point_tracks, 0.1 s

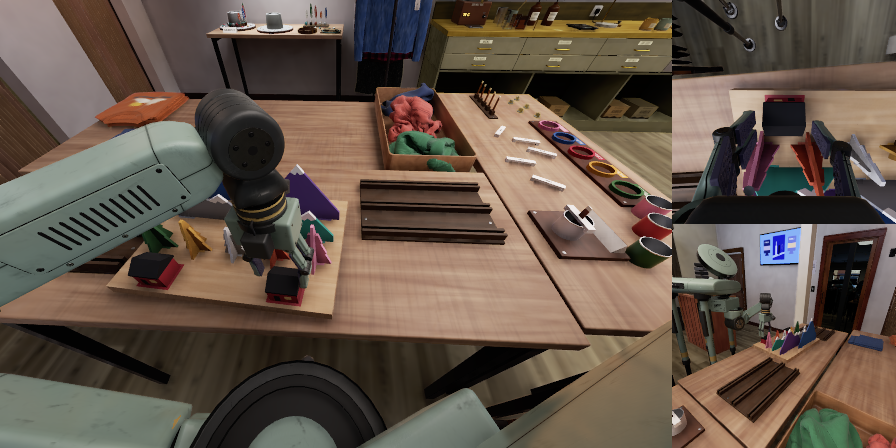R -94 79 420, 0 68 73, -99 -9 9, 71. Base. Camera 1308, 0 -68 -73
0: (265.8, 221.3, 0.332)
1: (306.4, 271.8, 0.416)
2: (255.2, 266.1, 0.424)
base: (0.000, 0.000, 0.000)

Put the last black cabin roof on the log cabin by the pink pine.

0: (258.9, 198.5, 0.302)
1: (304.1, 257.9, 0.386)
2: (249.1, 252.1, 0.394)
